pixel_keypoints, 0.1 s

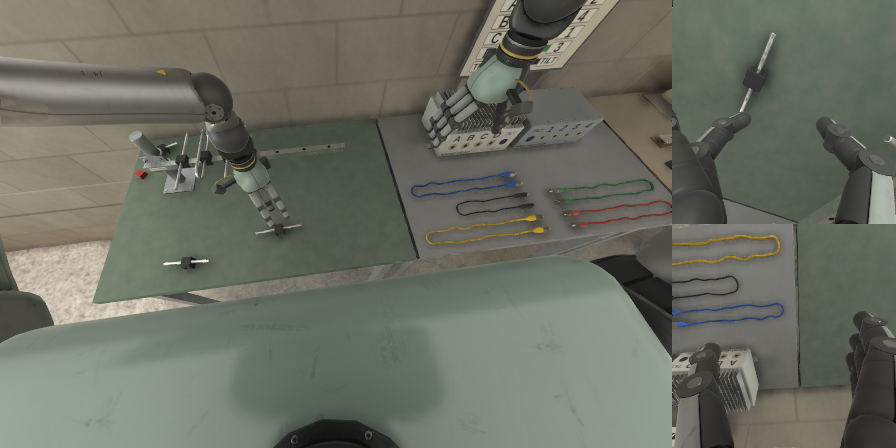R 286 -206 493, -1 43 90, -99 12 -6, 126, tips 0 -75 145, 23 74 147, 0 74 147, -23 74 147. L -214 -79 661, 2 45 89, -58 -72 38, 65, tips 0 42 145, 23 -102 130, 0 -41 146, -23 -102 129. Base. Camera 702, 0 -43 -90

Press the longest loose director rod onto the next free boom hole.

R665276500659355500596364500 L419446528430463528437500517t500501500i500500500m500500500r500500500 B500500500
